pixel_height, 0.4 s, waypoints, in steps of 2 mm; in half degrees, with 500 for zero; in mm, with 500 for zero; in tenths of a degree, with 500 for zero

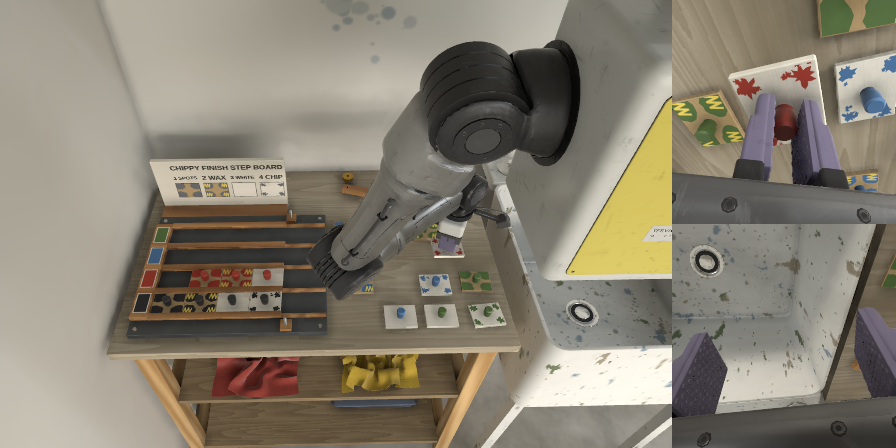R 565 715 643, -14 99 -2, -95 -14 -27, 94. L 263 852 724, 0 100 0, -40 0 -92, 16. Base. Camera 1743, 0 74 67, 100 0 0

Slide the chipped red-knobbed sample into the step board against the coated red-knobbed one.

R619227514 L386251445500500500484 B500500500
